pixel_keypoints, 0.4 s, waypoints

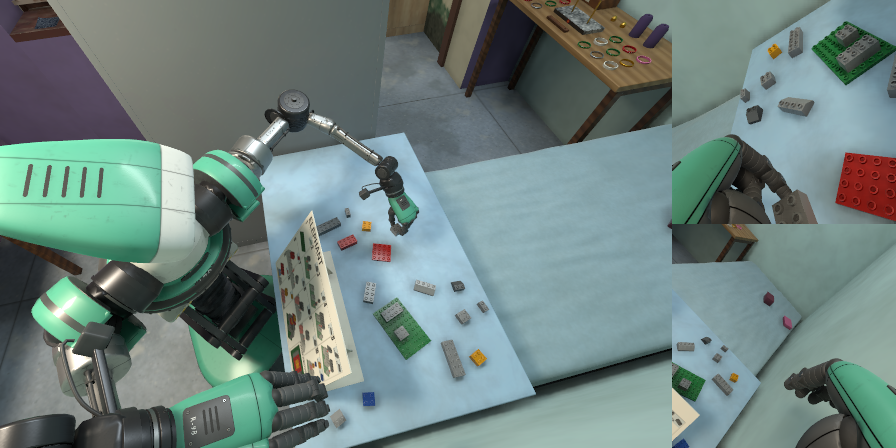R -79 224 381, 21 54 81, 90 -42 5, 96, tips 15 -12 123, 21 106 124, 4 106 125, -13 107 122, -28 104 102. L 206 14 1045, 2 53 85, -60 -67 43, 15, tips 15 -24 124, 16 -65 126, 6 -44 63, -10 -42 56, -22 -42 51. Base. Camera 1697, -3 -53 -85

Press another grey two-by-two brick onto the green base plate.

R384759500 L573521426565546431569552436t502478494i503522492m500499500r500499500l500500500 B500500500
